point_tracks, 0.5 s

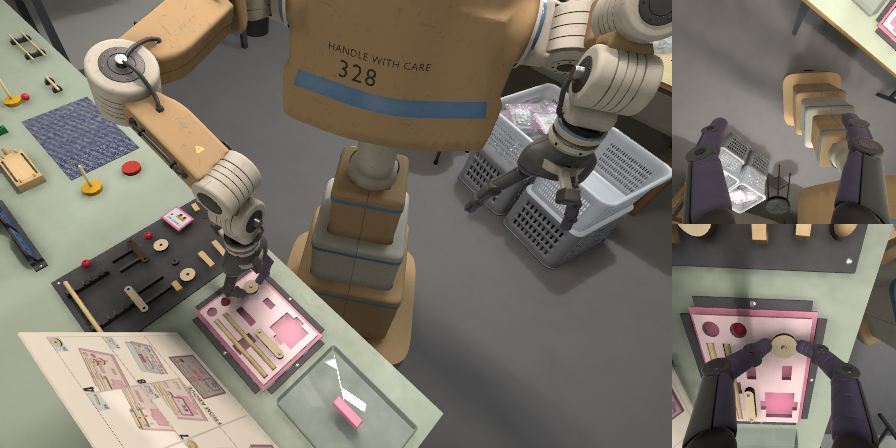R -173 125 817, -8 61 79, 70 -53 48, 25, tips 0 -21 146, 0 21 146. L 287 -15 631, -8 61 79, -98 -19 5, 126, tips 0 75 146, 0 -74 147. Base. Camera 757, 8 -61 -79
0: (243.7, 251.8, 0.723)
1: (240.6, 291.5, 0.807)
2: (258.5, 278.0, 0.828)
3: (0.000, -0.021, 0.146)
4: (0.000, 0.021, 0.146)
10: (558.3, 156.6, 0.536)
11: (472.2, 204.4, 0.635)
12: (566.2, 222.1, 0.627)
13: (0.000, 0.075, 0.146)
14: (0.000, -0.074, 0.147)
base: (0.000, 0.000, 0.000)

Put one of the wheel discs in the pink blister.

0: (243.5, 251.7, 0.723)
1: (238.7, 292.8, 0.805)
2: (259.9, 276.7, 0.830)
3: (0.000, -0.026, 0.146)
4: (0.000, 0.024, 0.146)
10: (558.1, 156.4, 0.536)
11: (472.1, 204.3, 0.635)
12: (566.0, 222.1, 0.627)
